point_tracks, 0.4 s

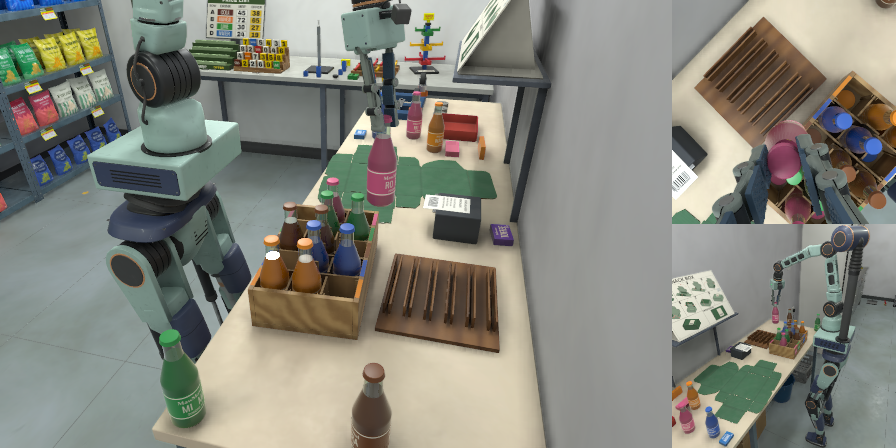R 88 -194 861, 15 92 37, -70 37 -61, 26. Base. Camera 655, 0 -86 -52
0: (375.1, 46.8, 0.816)
1: (391.2, 113.4, 0.875)
2: (374.9, 119.2, 0.847)
base: (0.000, 0.000, 0.000)

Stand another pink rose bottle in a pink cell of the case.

0: (358.3, 26.0, 0.888)
1: (372.0, 89.4, 0.944)
2: (360.5, 92.8, 0.923)
